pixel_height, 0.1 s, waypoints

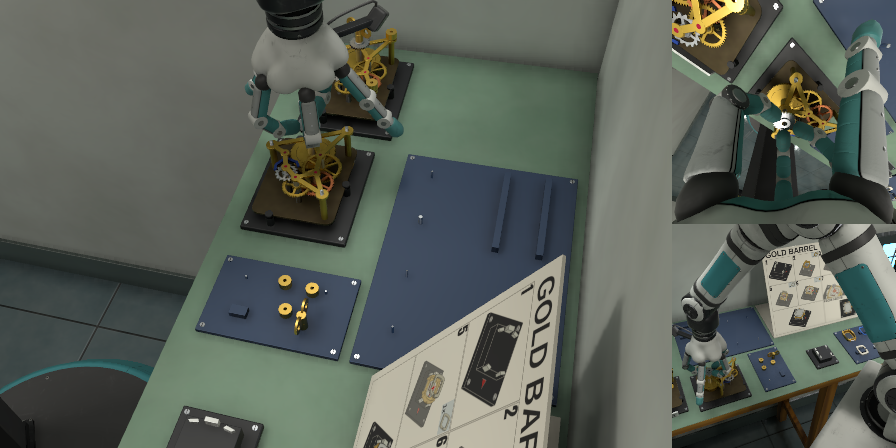R -73 630 655, 0 100 0, -45 0 -89, 21, tips 0 -18 133, 101 -32 140, 11 15 132, -11 14 132, -97 -32 142. Base. Camera 711, -5 78 62, 100 6 0

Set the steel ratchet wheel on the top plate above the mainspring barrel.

R308127077500500500485t500503498i502499499m498499499r501497498l496499497 B500500500
